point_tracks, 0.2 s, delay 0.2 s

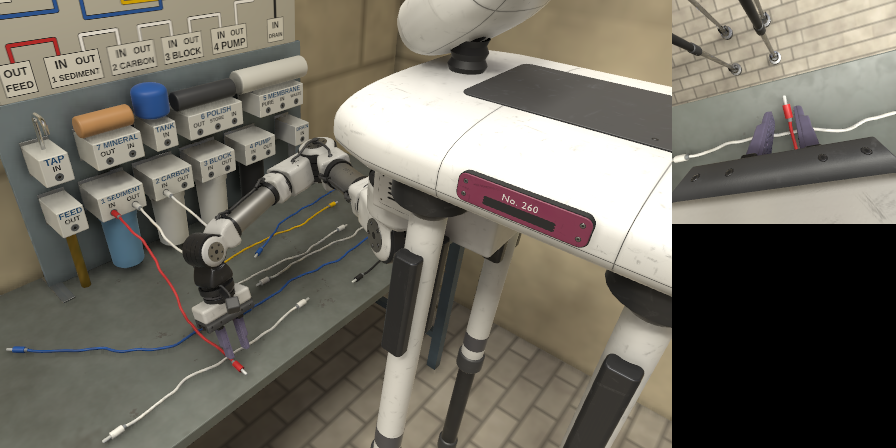R -206 256 1039, 21 92 33, -69 38 -62, 28. Base. Camera 855, 3 -83 -55
0: (219.1, 296.1, 0.999)
1: (245.0, 340.3, 1.054)
2: (226.2, 352.7, 1.025)
base: (0.000, 0.000, 0.000)

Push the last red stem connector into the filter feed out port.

0: (218.9, 304.0, 1.009)
1: (244.7, 347.2, 1.065)
2: (226.1, 359.8, 1.035)
